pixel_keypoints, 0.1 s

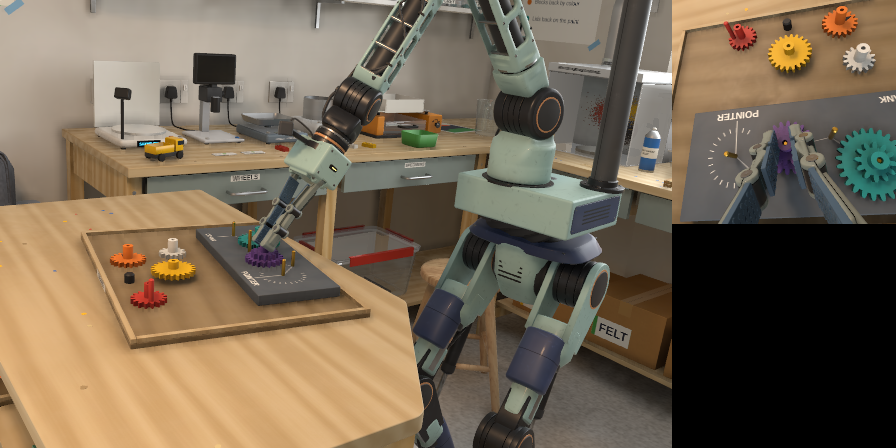R -115 21 1193, -54 83 -10, -58 -28 77, 15. Camera 441, 8 -96 -28

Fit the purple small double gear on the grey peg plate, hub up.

R470430499439523495425511503
